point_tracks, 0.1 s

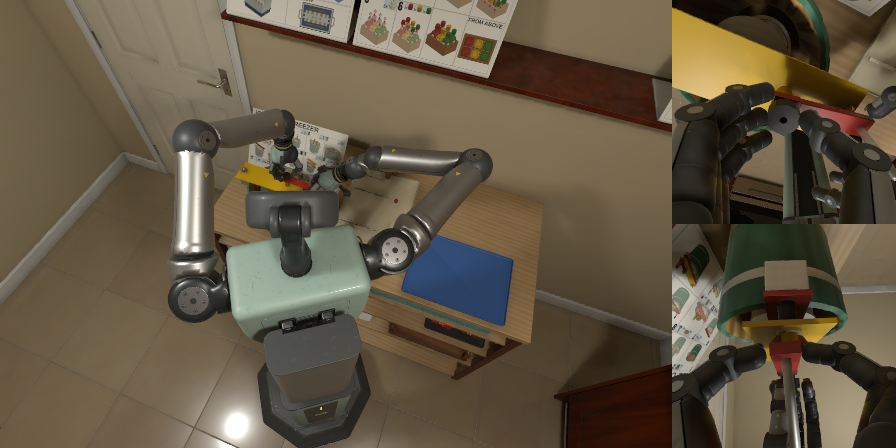R -94 -134 1351, -70 21 69, -27 81 -52, 26, tips 0 -23 129, 23 102 129, 0 21 130, -23 102 129. L -176 -179 1325, -5 52 85, 100 7 1, 25, tips 0 22 145, 23 -17 146, 0 -21 147, -23 -17 146. Base. Camera 1327, 3 -53 -85
0: (331.9, 176.3, 1.268)
1: (311.0, 181.4, 1.363)
2: (307.1, 191.0, 1.339)
3: (0.000, -0.023, 0.129)
4: (0.023, 0.102, 0.129)
5: (0.000, 0.021, 0.130)
6: (-0.023, 0.102, 0.129)
10: (283.2, 149.4, 1.223)
11: (291.9, 173.1, 1.326)
12: (279.3, 172.1, 1.325)
13: (0.000, 0.022, 0.145)
14: (0.023, -0.017, 0.146)
15: (0.000, -0.021, 0.147)
16: (-0.023, -0.017, 0.146)
base: (0.000, 0.000, 0.000)

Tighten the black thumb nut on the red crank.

0: (331.9, 176.3, 1.268)
1: (311.0, 181.4, 1.362)
2: (307.2, 190.9, 1.339)
3: (0.000, -0.022, 0.128)
4: (0.023, 0.103, 0.130)
5: (0.000, 0.020, 0.130)
6: (-0.023, 0.103, 0.130)
10: (283.1, 149.9, 1.222)
11: (289.1, 174.5, 1.322)
12: (282.2, 170.8, 1.329)
13: (0.000, 0.020, 0.145)
14: (0.023, -0.016, 0.146)
15: (0.000, -0.018, 0.146)
16: (-0.023, -0.016, 0.146)
